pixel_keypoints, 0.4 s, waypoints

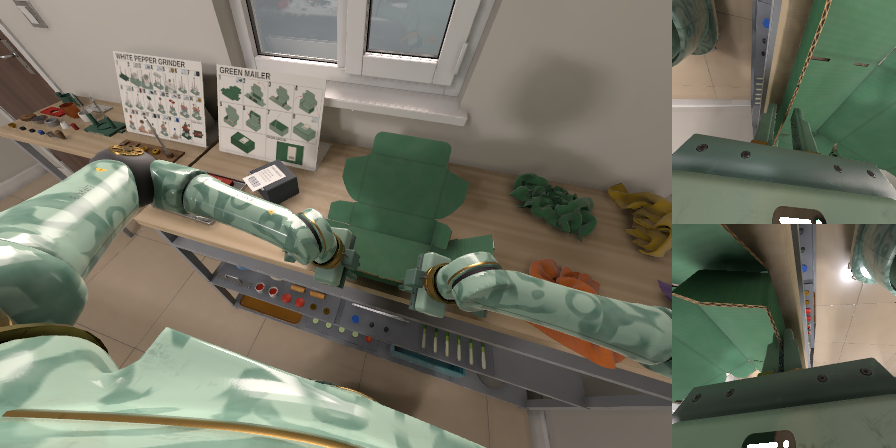R 160 141 540, -23 26 94, -29 90 -33, 3. L 40 107 547, 42 42 81, 27 -91 33, 22. Base. Head 17 52. Camera 564, 0 -62 -78

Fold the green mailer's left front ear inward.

R601587499568584497566594501 L473538457498550472500570470 B500500500 E499500
